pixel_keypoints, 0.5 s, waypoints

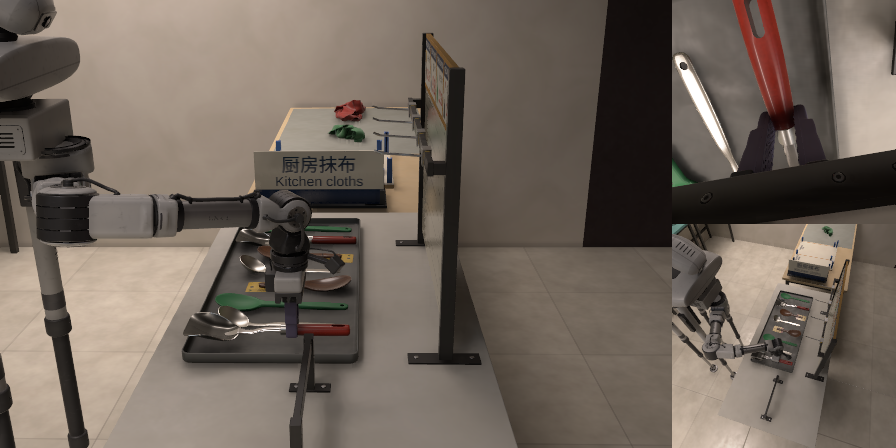R -80 190 1374, 1 95 33, -3 33 -94, 20. Base. Camera 686, -1 -94 -34

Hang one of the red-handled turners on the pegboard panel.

R429451491467528478466534492 B500500500
